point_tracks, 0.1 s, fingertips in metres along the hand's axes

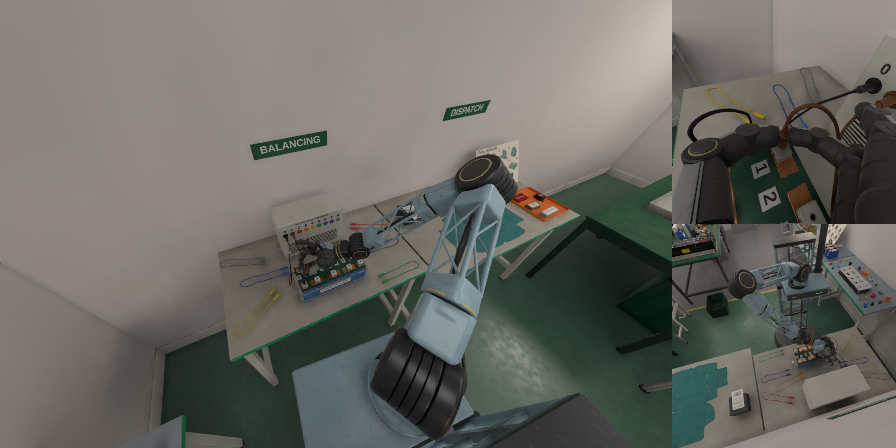R -158 169 973, -90 30 31, 1 -72 70, 5, tips 0 -15 156, 30 96 176, 0 13 159, -30 102 174. Camera 954, 0 -71 -71
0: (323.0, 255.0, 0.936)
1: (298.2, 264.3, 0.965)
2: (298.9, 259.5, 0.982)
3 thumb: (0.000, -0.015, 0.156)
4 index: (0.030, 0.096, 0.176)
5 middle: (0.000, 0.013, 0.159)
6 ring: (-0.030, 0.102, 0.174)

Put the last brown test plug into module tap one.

0: (323.0, 255.0, 0.936)
1: (298.3, 263.9, 0.967)
2: (298.9, 260.1, 0.980)
3 thumb: (0.000, 0.001, 0.147)
5 middle: (0.000, -0.015, 0.140)
6 ring: (-0.030, 0.108, 0.170)
